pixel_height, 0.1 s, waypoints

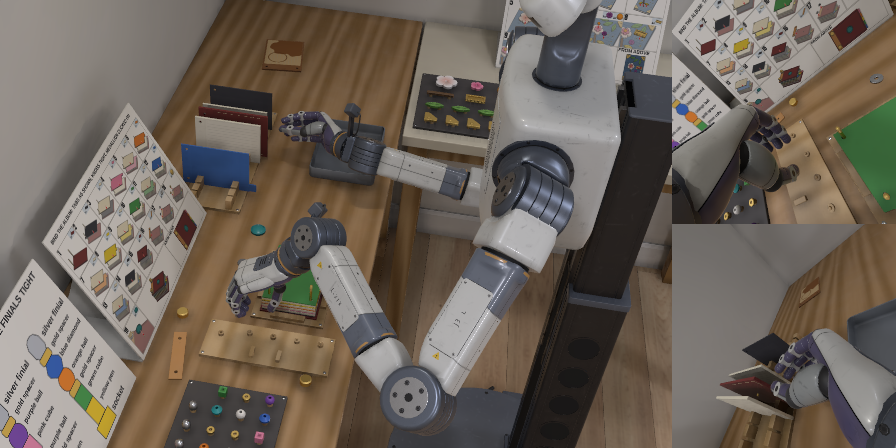R -42 1226 1720, -98 16 13, 15 8 99, 10, tips 15 34 125, 21 60 125, 4 59 125, -13 60 121, -28 62 109. L -70 1229 1169, 0 100 0, 99 0 -17, 31, tips 15 -24 125, 21 -70 126, 4 -70 126, -12 -70 122, -28 -72 110. Base. Camera 1325, 4 66 75, 100 -6 0

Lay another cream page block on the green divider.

R279121093511514500499t500500500m500499500l501500500 L258302095500500500499t500500500i500501500m500500499r500500500l500500500 B500500500
